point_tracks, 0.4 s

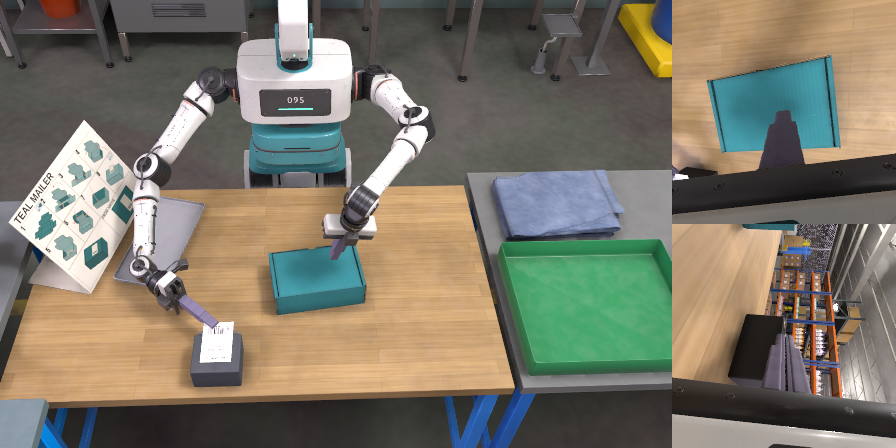R -317 256 1668, 79 51 -34, 3 -58 -81, 0. L -4 81 1745, -26 52 81, 96 3 29, 0. Base. Camera 1491, 2 -67 -74
0: (178.6, 296.7, 1.709)
1: (212.0, 324.3, 1.676)
2: (211.0, 320.7, 1.660)
10: (345.8, 230.2, 1.648)
11: (337.0, 253.0, 1.748)
12: (329.9, 252.9, 1.743)
base: (0.000, 0.000, 0.000)

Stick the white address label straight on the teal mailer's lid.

0: (176.7, 289.2, 1.685)
1: (210.6, 317.1, 1.654)
2: (209.6, 313.4, 1.637)
10: (339.9, 226.0, 1.635)
11: (339.9, 256.8, 1.722)
12: (332.4, 257.5, 1.719)
